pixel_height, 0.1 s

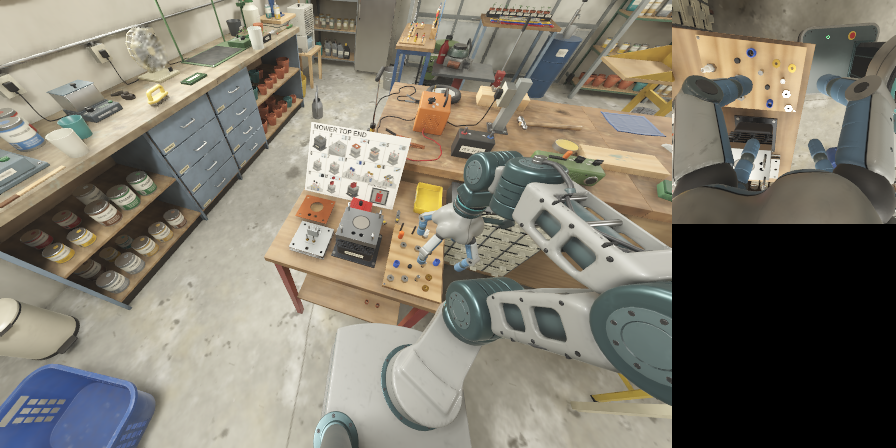R 282 525 317, 0 100 -1, -84 0 -54, 110, tips 0 -64 157, 66 0 158, 0 66 158, -66 0 158. Base. Camera 748, 0 80 60, 100 0 0

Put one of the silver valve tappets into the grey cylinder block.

R435252194500500500482t500507500i488500500m500488500r512500500
